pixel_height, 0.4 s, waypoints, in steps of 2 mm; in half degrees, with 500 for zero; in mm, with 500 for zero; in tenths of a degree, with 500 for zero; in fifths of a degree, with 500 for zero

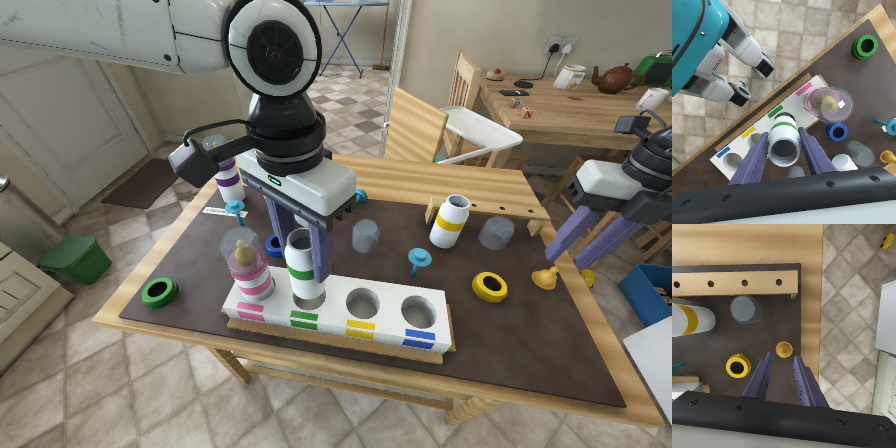R 400 360 275, 0 100 0, 94 0 -33, 36. L -43 302 223, 0 100 0, -77 1 63, 53. Base. Head 0 46. Camera 1308, 0 72 70, 100 0 0

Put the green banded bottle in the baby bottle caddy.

R567255474 L305267493500501500487 B499500500
